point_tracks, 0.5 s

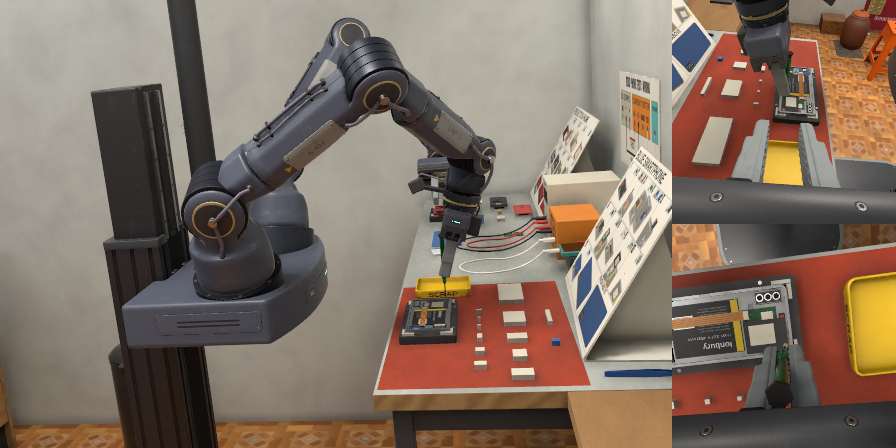R 206 85 1478, -17 95 26, 20 -23 95, 8. L 225 -55 1634, -10 62 -78, -98 7 17, 24. Base. Camera 1286, -10 -97 -22
0: (458.2, 207.1, 1.447)
1: (444.2, 270.2, 1.465)
2: (445.2, 265.9, 1.492)
10: (442.9, 164.0, 1.728)
11: (432.8, 197.2, 1.638)
12: (454.2, 195.7, 1.630)
base: (0.000, 0.000, 0.000)

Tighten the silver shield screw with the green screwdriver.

0: (458.3, 208.4, 1.449)
1: (444.5, 270.8, 1.471)
2: (445.1, 267.8, 1.490)
10: (442.9, 164.0, 1.727)
11: (432.9, 197.2, 1.638)
12: (454.3, 195.7, 1.630)
